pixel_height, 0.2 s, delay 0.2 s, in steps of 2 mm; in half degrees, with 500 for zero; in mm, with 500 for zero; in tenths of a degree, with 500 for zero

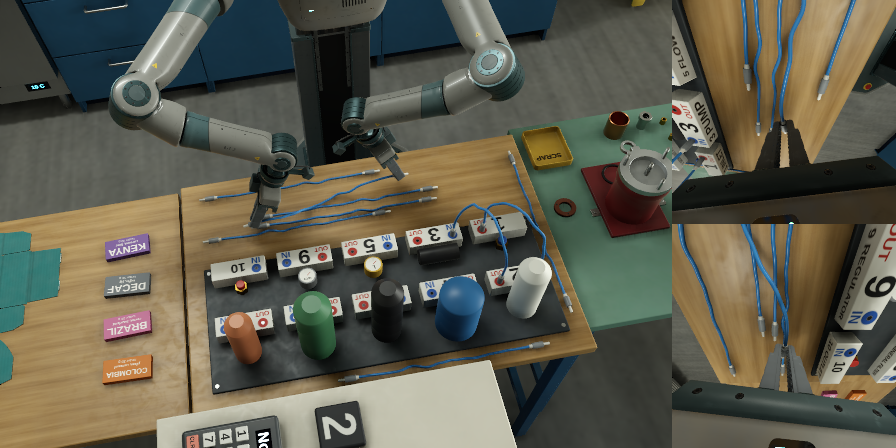R -279 1462 955, -37 92 -11, 7 -9 -99, 11. L 92 1461 1094, 39 92 3, -40 14 90, 12. Base. Camera 2326, -4 84 54, 100 5 0

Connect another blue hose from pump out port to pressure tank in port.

R285228447494517465489 L406170449474482528488 B500500500
